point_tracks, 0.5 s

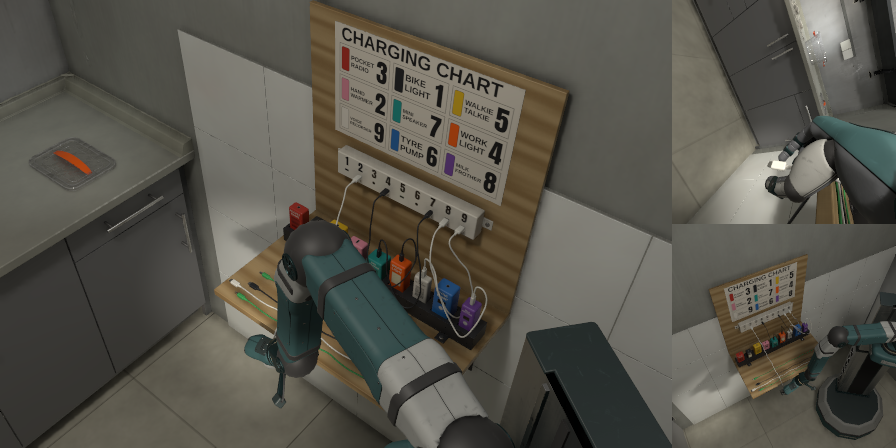R -141 296 1459, 17 40 90, -86 -39 34, 14, tips 15 26 124, 15 68 125, 7 44 74. Base. Camera 1989, 0 -74 -67
0: (255.2, 346.0, 1.351)
1: (277.1, 362.4, 1.454)
2: (264.0, 355.1, 1.465)
3: (0.015, 0.026, 0.124)
4: (0.015, 0.068, 0.125)
5: (0.007, 0.044, 0.074)
base: (0.000, 0.000, 0.000)

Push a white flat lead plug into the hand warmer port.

0: (253.7, 336.8, 1.357)
1: (274.9, 359.2, 1.453)
2: (262.5, 351.2, 1.467)
3: (0.015, 0.025, 0.125)
4: (0.015, 0.067, 0.125)
5: (0.006, 0.044, 0.074)
